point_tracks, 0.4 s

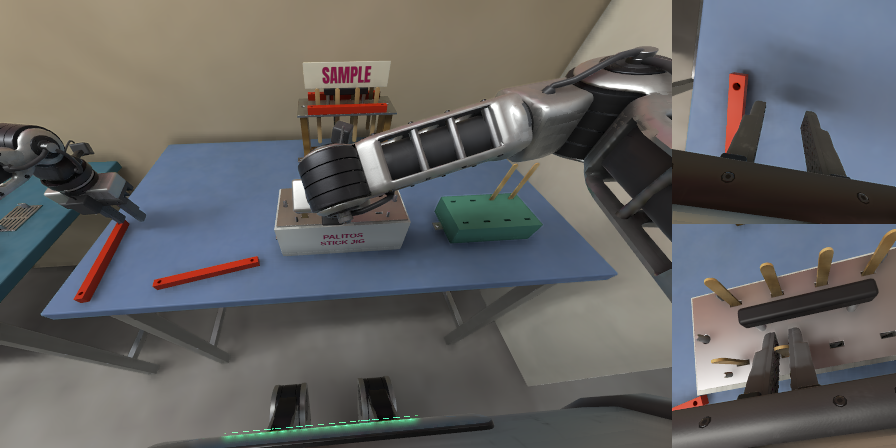R -12 -42 439, -5 1 100, 100 -5 5, 11. L -488 -17 529, -2 50 86, 99 -10 8, 36. Base. Head -4 50. Camera 445, 0 -64 -76
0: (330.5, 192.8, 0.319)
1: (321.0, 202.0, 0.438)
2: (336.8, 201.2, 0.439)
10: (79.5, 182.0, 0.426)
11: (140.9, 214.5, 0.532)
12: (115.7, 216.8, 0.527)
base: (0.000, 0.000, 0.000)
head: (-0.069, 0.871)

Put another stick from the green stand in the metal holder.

0: (330.5, 192.8, 0.319)
1: (316.7, 202.1, 0.438)
2: (341.1, 201.0, 0.440)
